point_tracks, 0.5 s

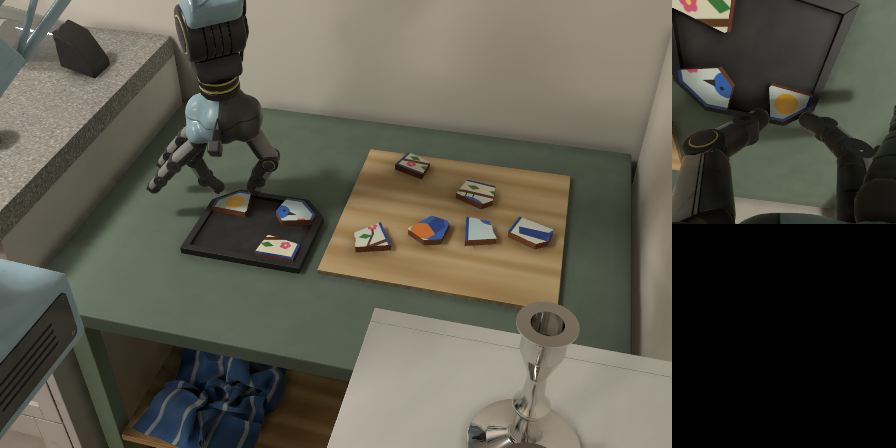R -164 -68 1279, 4 73 68, -100 -3 9, 36, tips 0 -30 176, 30 124 157, 0 29 178, -30 124 157. Camera 1587, -3 -77 -63
0: (224.2, 120.1, 1.197)
1: (251.0, 181.4, 1.277)
2: (217.0, 180.4, 1.282)
3: (0.000, -0.030, 0.176)
4: (0.030, 0.124, 0.157)
5: (0.000, 0.029, 0.178)
6: (-0.030, 0.124, 0.157)

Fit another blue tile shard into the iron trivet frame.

0: (306.0, 118.2, 1.167)
1: (326.7, 181.8, 1.245)
2: (294.4, 181.6, 1.248)
3: (0.000, -0.029, 0.175)
5: (0.000, 0.027, 0.179)
